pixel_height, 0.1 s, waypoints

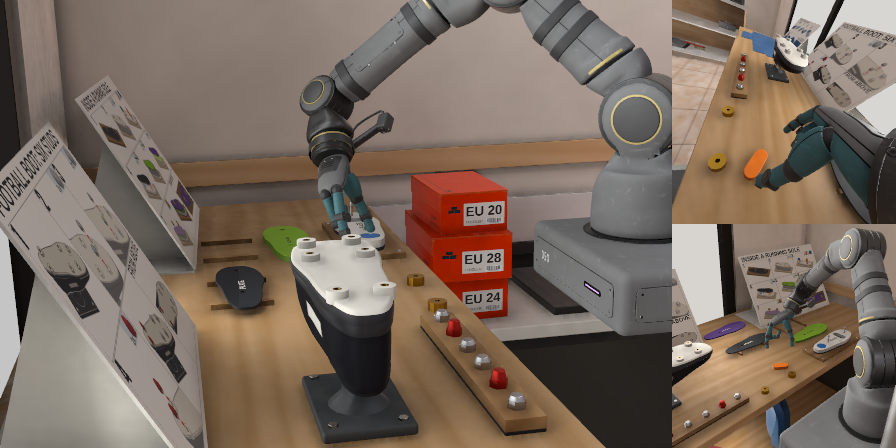R 21 319 1272, 38 91 -17, -41 -1 -91, 47, tips 13 -1 105, 12 79 105, 5 36 62. Base. Camera 396, -1 23 97, 100 3 0

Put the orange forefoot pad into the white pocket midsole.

R359237069500500500501t500499500i500500500m500500500 B500500500
